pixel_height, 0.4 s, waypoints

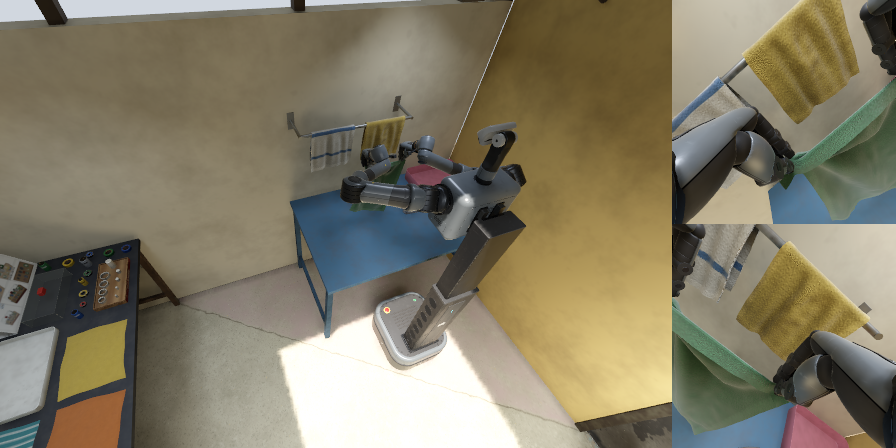R 418 995 1378, -7 99 16, -42 -17 89, 0, tips 15 38 124, 24 49 125, 6 50 126, -13 47 121. L 224 994 1305, -4 98 17, 26 17 -95, 0, tips 15 -36 123, 24 -52 125, 6 -51 125, -13 -47 121. Base. Camera 1469, 3 75 66, 100 -5 0

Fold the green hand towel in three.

R400155474500501500500t507540478i498477488m500486492r499500500 L367161475500501500500t508460478i498528486m500514492r500500500 B482500510
